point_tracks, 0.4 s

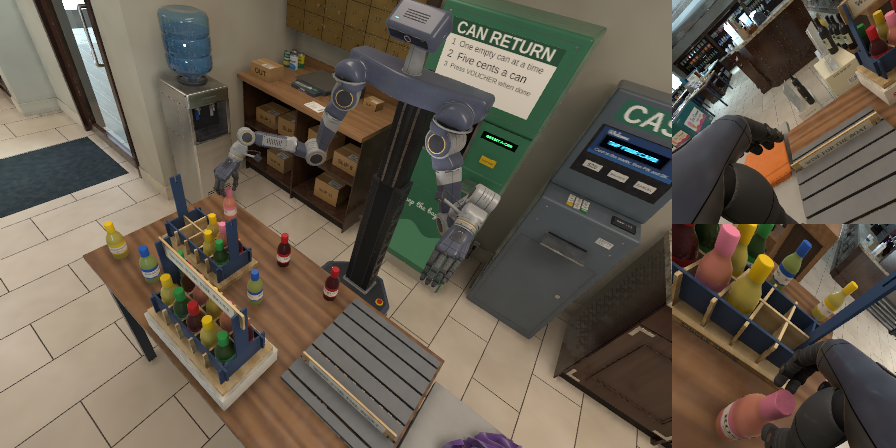R -448 -139 1355, -15 72 68, -62 46 -63, 39, tips 15 20 124, 24 74 126, 6 74 126, -10 41 66, -21 39 60. L 269 126 912, -29 82 50, 54 -29 79, 96, tips 15 12 123, 21 -106 124, 4 -106 125, -13 -107 122, -28 -104 102. Base. Camera 1013, 15 -72 -67
0: (225.4, 165.4, 1.273)
1: (233.3, 186.8, 1.373)
2: (221.7, 192.4, 1.336)
3: (0.015, 0.020, 0.124)
4: (0.024, 0.074, 0.126)
5: (0.006, 0.074, 0.126)
6: (-0.010, 0.041, 0.066)
7: (-0.021, 0.039, 0.060)
10: (451.1, 233.9, 0.853)
11: (437.0, 260.2, 0.958)
12: (424.2, 276.7, 0.867)
13: (0.015, 0.012, 0.123)
14: (0.021, -0.106, 0.124)
15: (0.004, -0.106, 0.125)
16: (-0.013, -0.107, 0.122)
17: (-0.028, -0.104, 0.102)
base: (0.000, 0.000, 0.000)

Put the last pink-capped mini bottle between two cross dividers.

0: (225.5, 165.5, 1.273)
1: (232.4, 187.3, 1.369)
2: (222.7, 192.0, 1.339)
3: (0.015, 0.025, 0.124)
4: (0.024, 0.069, 0.126)
5: (0.006, 0.068, 0.126)
10: (451.0, 233.9, 0.852)
11: (436.9, 260.3, 0.958)
12: (424.1, 276.7, 0.867)
